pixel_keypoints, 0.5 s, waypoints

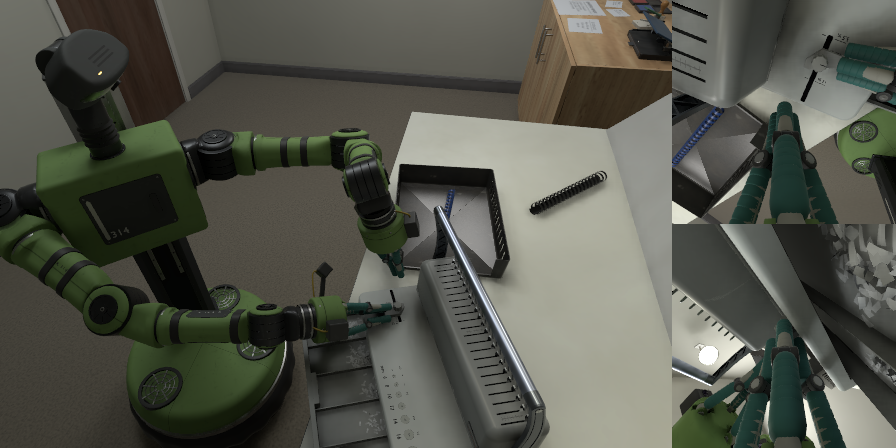R 93 172 800, 94 -4 34, -19 77 61, 14. L 124 92 811, 33 71 62, -58 67 -47, 2. Camera 722, -5 -74 -67

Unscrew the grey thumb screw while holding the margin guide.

R490650485550635484547649480 L533527512563585503567575498
